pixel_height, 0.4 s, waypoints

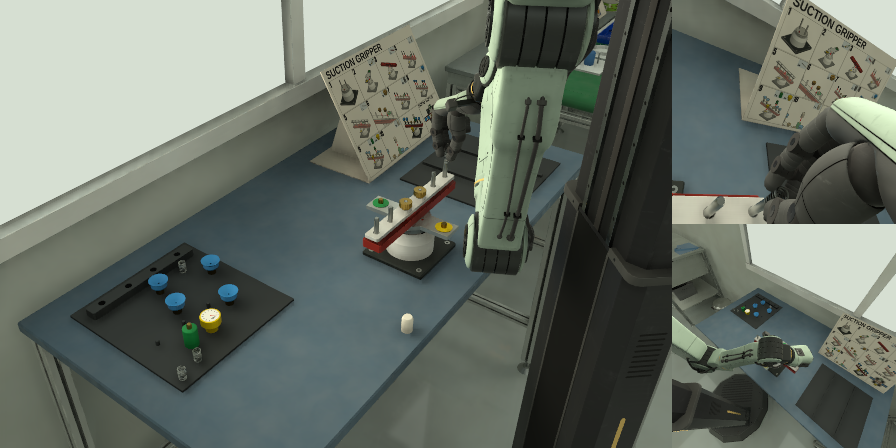R 239 724 1310, -1 100 1, -39 -1 92, 6, tips 20 43 148, 31 67 150, 8 68 150, -13 50 71. Base. Camera 916, 0 57 82, 100 1 0

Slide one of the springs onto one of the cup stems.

R446157174501500500494t500505498i499498499m500497499r500500500 B500500500
